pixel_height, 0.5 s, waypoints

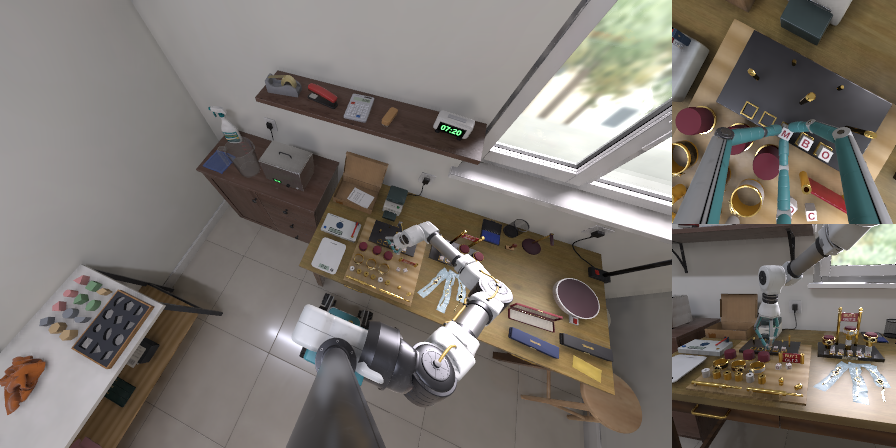R 314 1205 437, -7 97 22, 91 15 -38, 14, tips 0 -10 198, 13 7 199, -13 7 199. Base. Camera 1258, 0 91 42, 100 0 0

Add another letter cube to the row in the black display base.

R391244049493500497486t500506498i488494496m512494495 B500500500
